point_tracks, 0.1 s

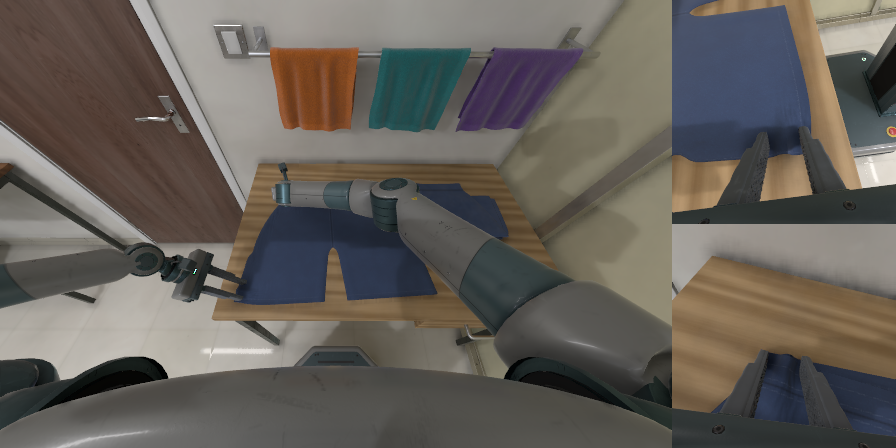R -172 -138 935, -10 -17 98, 99 -11 8, 41. L -299 203 694, 58 47 67, 0 82 -58, 39. Base. Head 0 54. Camera 1483, 0 -58 -82
0: (291.0, 190.9, 0.818)
1: (286.4, 190.6, 0.933)
2: (301.0, 189.2, 0.938)
10: (200.7, 276.5, 0.614)
11: (236.1, 298.2, 0.677)
12: (240.8, 279.5, 0.711)
base: (0.000, 0.000, 0.000)
head: (0.001, 0.951)

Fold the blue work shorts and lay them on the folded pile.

0: (292.5, 191.0, 0.821)
1: (288.2, 191.0, 0.936)
2: (302.1, 189.6, 0.941)
10: (202.0, 274.8, 0.618)
11: (236.9, 296.2, 0.682)
12: (241.4, 278.8, 0.714)
head: (0.001, 0.950)
